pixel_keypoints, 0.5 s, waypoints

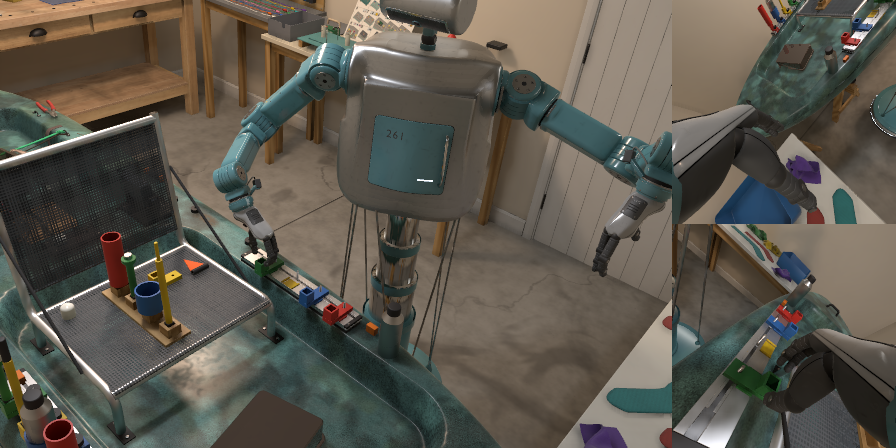R -196 83 1664, -4 82 57, 68 44 -59, 44, tips 15 17 125, 24 76 125, 6 76 125. L 565 56 1266, 18 70 69, 78 -53 33, 96, tips 15 12 123, 21 -106 124, 4 -106 125. Base. Camera 1066, 6 -83 -55

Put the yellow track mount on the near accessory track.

R407466476405513482414536472t499500500i500500500m500499500 B500500500
